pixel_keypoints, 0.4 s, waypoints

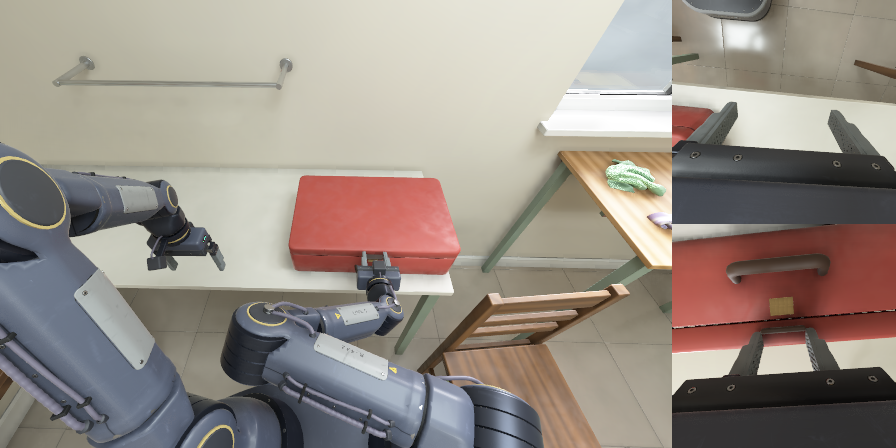R 114 96 825, 3 -49 87, -100 -2 2, 50. L -340 100 686, 0 64 77, -100 -1 1, 108. Base. Head 0 50. Camera 822, 0 -64 -77

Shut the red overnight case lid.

R542588500547547501527548500 L341515500335559500387560501 B500500500 E499500
